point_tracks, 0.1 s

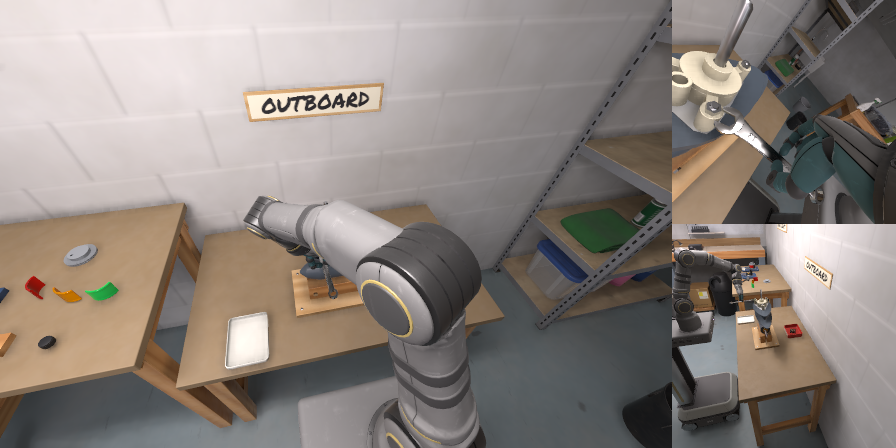R -23 102 635, 0 72 69, 98 -13 14, 4, tips 15 26 93, 16 47 91, 6 38 53. Base. Head -12 44. Camera 817, 0 -72 -69
0: (324.0, 230.3, 0.552)
1: (320.3, 266.9, 0.634)
2: (330.3, 265.4, 0.637)
3: (0.015, 0.026, 0.093)
4: (0.016, 0.047, 0.091)
5: (0.006, 0.038, 0.053)
base: (0.000, 0.000, 0.000)
head: (-0.208, 0.768)

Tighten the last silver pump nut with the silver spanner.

0: (323.9, 230.1, 0.553)
1: (321.1, 266.7, 0.634)
2: (329.4, 265.4, 0.637)
3: (0.015, 0.033, 0.090)
4: (0.016, 0.042, 0.088)
head: (-0.207, 0.767)
